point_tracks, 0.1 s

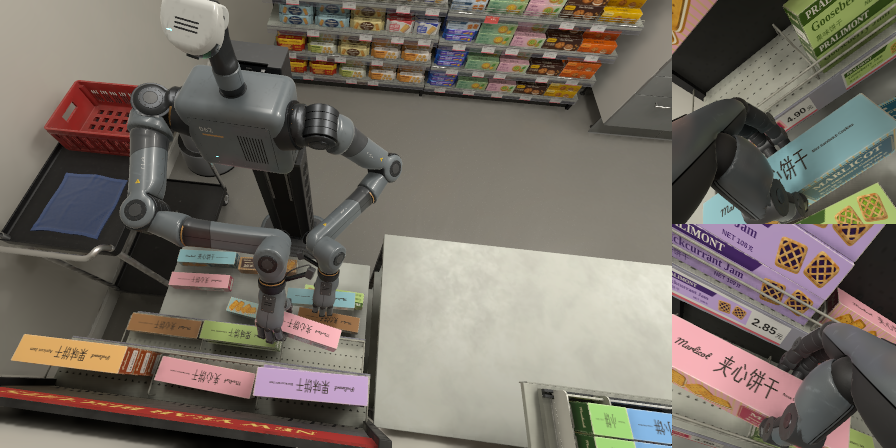R -135 261 857, 12 49 86, -26 85 -45, 46, tips 17 14 123, 26 76 125, 6 76 124, -15 77 121. L -51 244 1066, -4 34 94, 10 -93 34, 46, tips 17 -15 123, 26 -77 124, 6 -77 125, -15 -77 121. Base. Camera 1254, 1 -45 -89
0: (270.5, 310.2, 0.753)
1: (287.7, 309.8, 0.872)
2: (279.4, 334.5, 0.842)
3: (0.017, 0.014, 0.123)
4: (0.026, 0.076, 0.125)
5: (0.006, 0.076, 0.124)
6: (-0.015, 0.077, 0.121)
10: (319.4, 292.1, 0.953)
11: (320.6, 287.3, 1.077)
12: (318.3, 307.6, 1.054)
13: (0.017, -0.015, 0.123)
14: (0.026, -0.077, 0.124)
15: (0.006, -0.077, 0.125)
16: (-0.015, -0.077, 0.121)
base: (0.000, 0.000, 0.000)

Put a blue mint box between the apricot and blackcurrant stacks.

0: (287.3, 320.9, 0.787)
1: (303.5, 320.6, 0.901)
2: (298.7, 339.5, 0.880)
3: (0.018, 0.030, 0.121)
4: (0.025, 0.067, 0.123)
5: (0.006, 0.070, 0.123)
6: (-0.015, 0.075, 0.120)
10: (317.2, 285.7, 1.002)
11: (318.3, 283.3, 1.123)
12: (316.5, 298.3, 1.106)
13: (0.017, -0.030, 0.121)
14: (0.025, -0.069, 0.123)
15: (0.006, -0.071, 0.123)
16: (-0.015, -0.075, 0.120)
base: (0.000, 0.000, 0.001)
